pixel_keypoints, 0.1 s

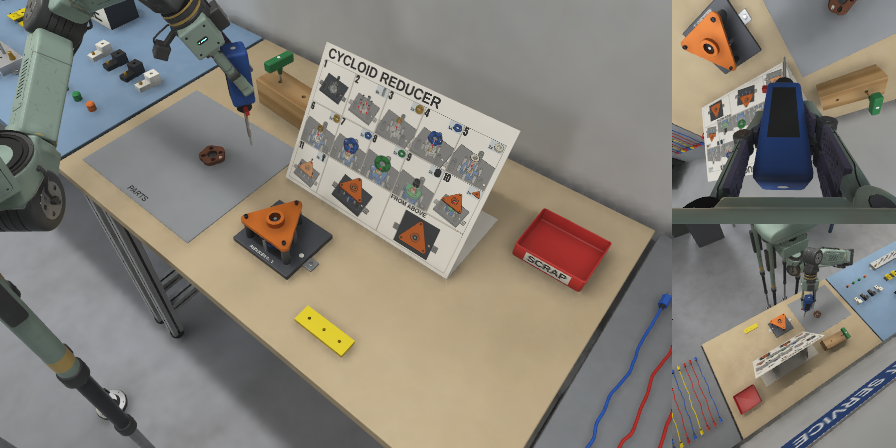R -170 -262 940, 43 45 78, -33 -73 60, 41. Base. Camera 831, -2 -64 -77

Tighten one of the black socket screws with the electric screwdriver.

R355231460401323461399297457 B500500500
